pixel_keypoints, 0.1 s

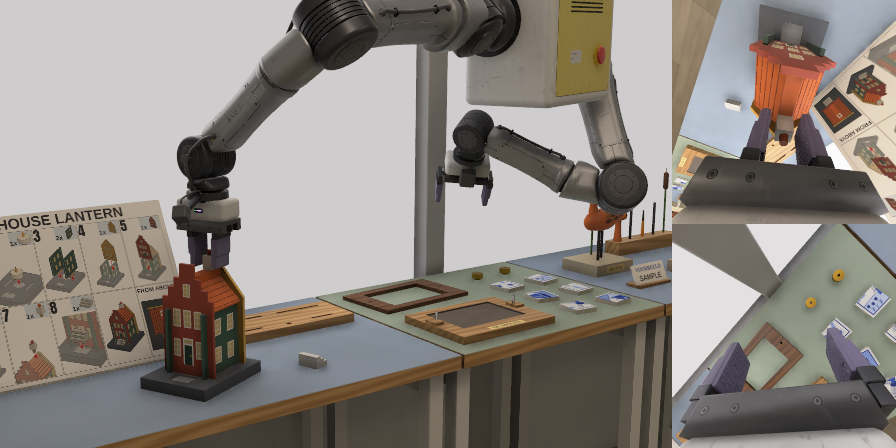R 283 -65 2227, -7 77 63, 100 8 1, 94. L -212 58 1662, 1 98 19, -88 -9 46, 32. Base. Camera 582, 0 -98 -19

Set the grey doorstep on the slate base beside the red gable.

R632391500 L372436499 B500500500
